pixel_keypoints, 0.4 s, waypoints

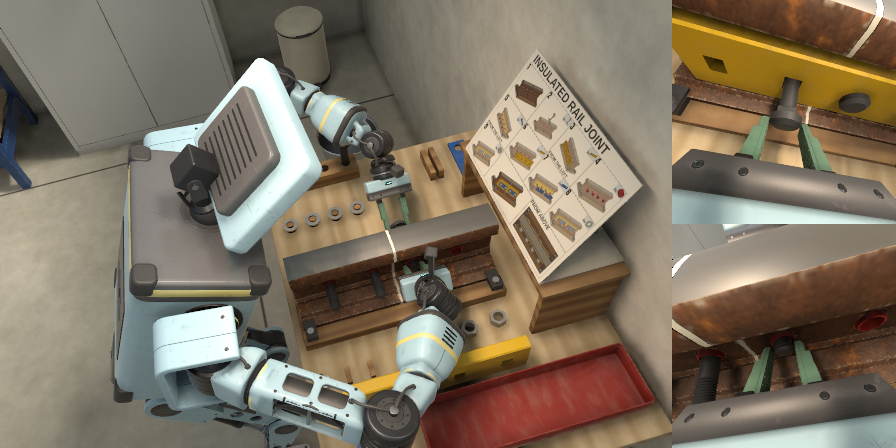R 190 108 1426, -12 -27 96, 97 -25 5, 30. L 156 -2 1511, 25 96 10, -96 26 -7, 41. Base. Camera 1316, -12 -60 -79

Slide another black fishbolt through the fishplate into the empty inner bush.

R590592500567569500587561500 L555444481555516482573510483 B500500500
